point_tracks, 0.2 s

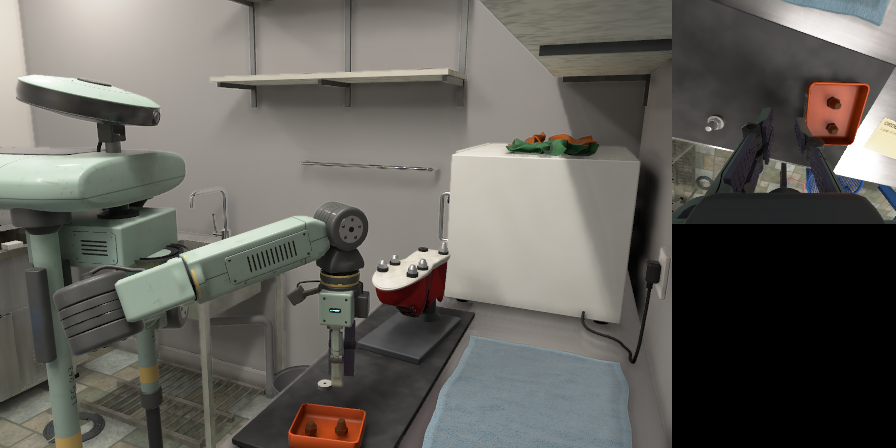R 6 243 852, 0 98 20, -18 20 -96, 27. Base. Camera 1406, 0 -98 -21
0: (338.9, 300.4, 0.828)
1: (341.0, 362.4, 0.875)
2: (336.2, 375.8, 0.829)
base: (0.000, 0.000, 0.000)

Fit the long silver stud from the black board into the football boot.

0: (337.5, 287.6, 0.877)
1: (340.8, 346.7, 0.924)
2: (333.6, 358.5, 0.880)
